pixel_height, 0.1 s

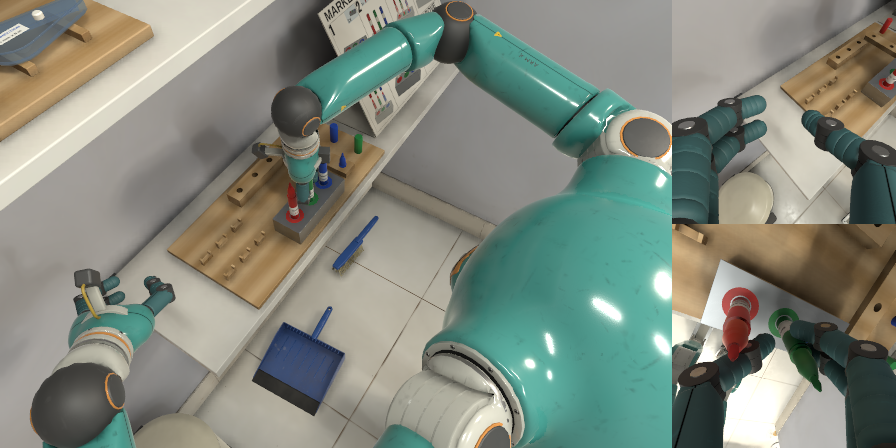R -67 684 569, -1 97 22, 5 -22 97, 16, tips 0 -16 146, 12 13 146, -12 20 148. L -286 567 295, -21 57 79, 97 2 24, 29, tips 0 24 145, 12 -23 146, -12 -22 146. Base. Camera 790, -1 82 57, 100 2 0

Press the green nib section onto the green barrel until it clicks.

R306186104500500500486t500500499i500504502m500490497 L131287223500500500501t500500500i500499500m500500500 B500500500
